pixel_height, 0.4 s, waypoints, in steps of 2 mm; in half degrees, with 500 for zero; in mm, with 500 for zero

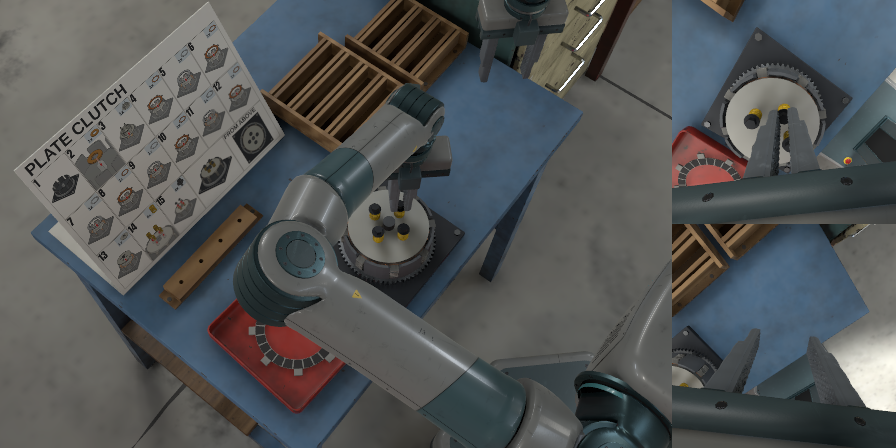R 287 1162 861, 0 100 0, 99 0 11, 60. L 111 1248 657, 0 100 0, 100 0 8, 11. Camera 2140, 0 90 44, 100 0 0

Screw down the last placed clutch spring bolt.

R504070489500500500500 L399201446500612500497
